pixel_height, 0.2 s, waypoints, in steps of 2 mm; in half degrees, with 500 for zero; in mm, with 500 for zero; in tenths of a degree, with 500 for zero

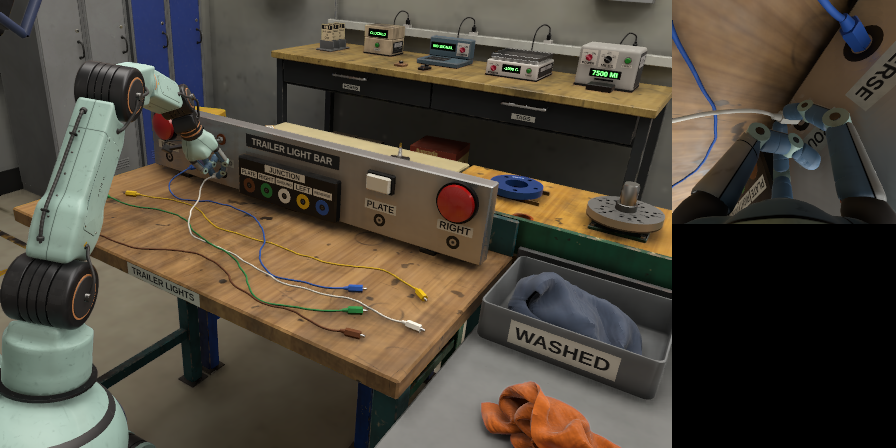R -310 572 1536, 27 88 39, 50 -48 72, 18, tips 0 28 99, 12 1 141, -12 1 141. Base. Camera 1485, 2 42 91, 100 -4 0

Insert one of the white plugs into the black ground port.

R217172457507500495486t500500500i486501493m515500493 B500500500
